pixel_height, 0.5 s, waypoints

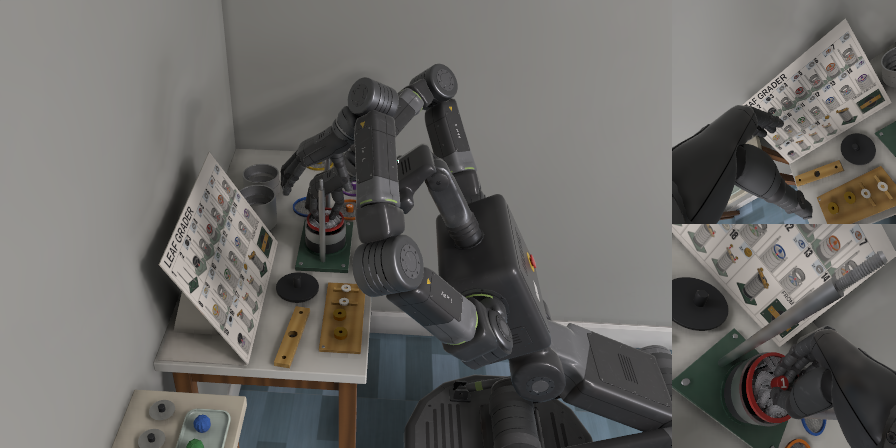R -29 1031 1453, -1 99 12, -100 0 -7, 13, tips 15 32 124, 21 59 125, 4 60 125, -12 56 122, -28 58 109. L -37 782 1208, 0 100 0, 100 0 -8, 96, tips 15 12 123, 21 -106 124, 4 -106 125, -13 -107 122, -28 -104 102. Base. Camera 1132, 0 59 81, 100 0 0

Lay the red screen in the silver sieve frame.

R324216096497500502488t500509497i500494498m500494499r500498500l500498500 L317184350500500500500 B500500500
